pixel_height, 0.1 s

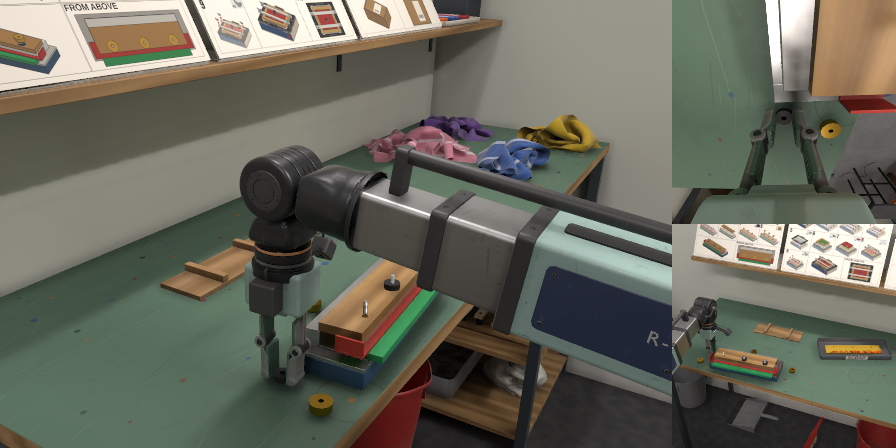R -49 443 675, 0 100 0, 90 0 -44, 21. Base. Camera 469, 1 36 93, 100 -3 0

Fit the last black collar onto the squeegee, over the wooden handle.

R283343055500500500494 B500500500
